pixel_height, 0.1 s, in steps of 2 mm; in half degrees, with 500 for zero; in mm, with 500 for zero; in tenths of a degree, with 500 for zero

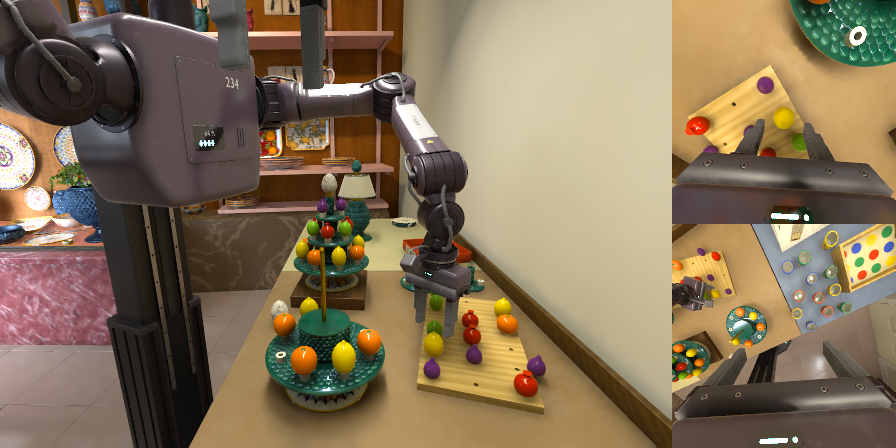R -46 -62 314, 0 100 0, -40 0 -92, 110. L 181 345 573, 0 100 0, -61 0 79, 55. Base. Camera 1290, -1 25 97, 100 2 0

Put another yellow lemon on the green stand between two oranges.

R280065676500500500500 L432334459500500500500 B500500500
